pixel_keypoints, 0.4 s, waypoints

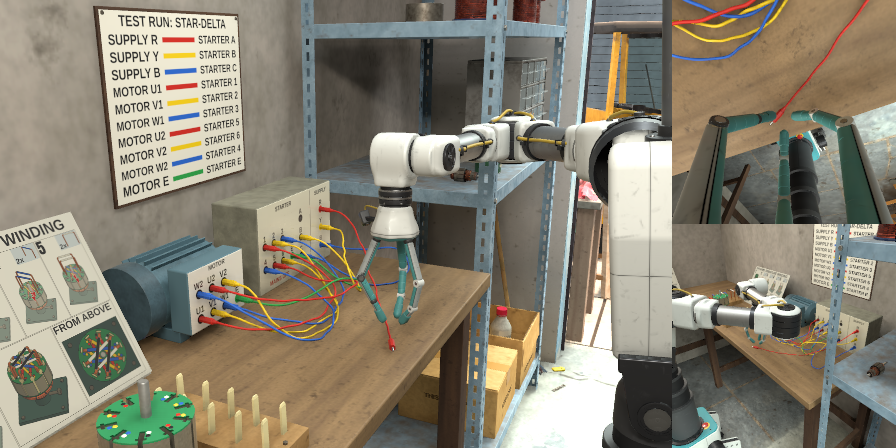R 106 166 1183, 1 98 18, 99 -3 15, 27, tips 0 -20 200, 17 10 199, -17 10 199. Base. Camera 533, -1 -96 -27

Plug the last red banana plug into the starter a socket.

R556572504545669503566666502t500505499i495497499m504497499 B500500500
